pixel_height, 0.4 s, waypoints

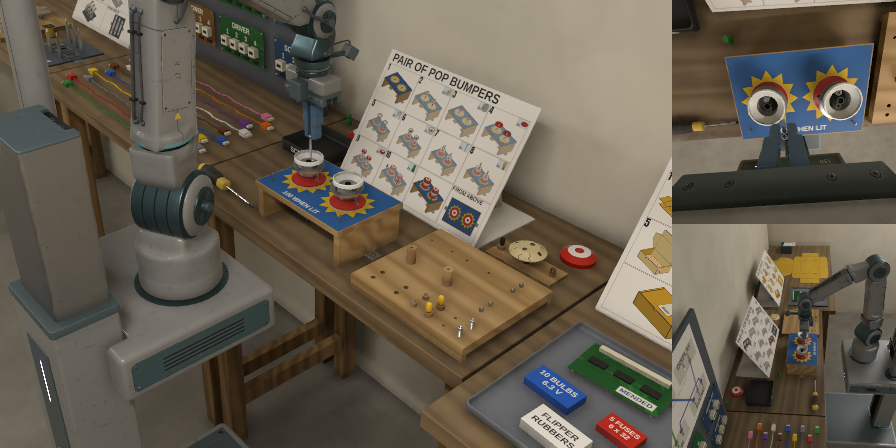R -37 643 1368, 0 100 0, 65 0 -76, 8. Base. Camera 821, 1 53 85, 100 -1 0

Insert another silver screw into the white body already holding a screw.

R305133161501500500492 B500500500
